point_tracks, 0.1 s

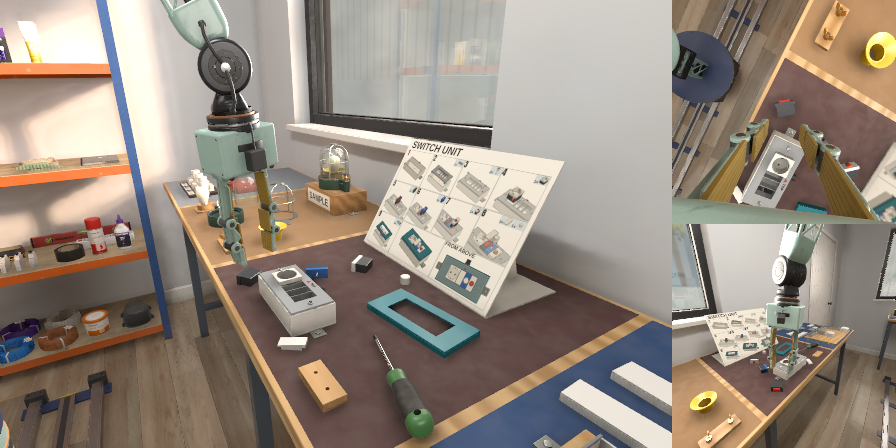R -167 45 779, 5 91 42, 66 -35 66, 61. Base. Camera 390, -3 -94 -33
0: (243.9, 189.3, 0.728)
1: (236.4, 252.9, 0.752)
2: (268.6, 237.4, 0.806)
base: (0.000, 0.000, 0.000)

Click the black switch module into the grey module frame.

0: (232.7, 189.7, 0.757)
1: (229.1, 252.8, 0.768)
2: (258.5, 237.7, 0.829)
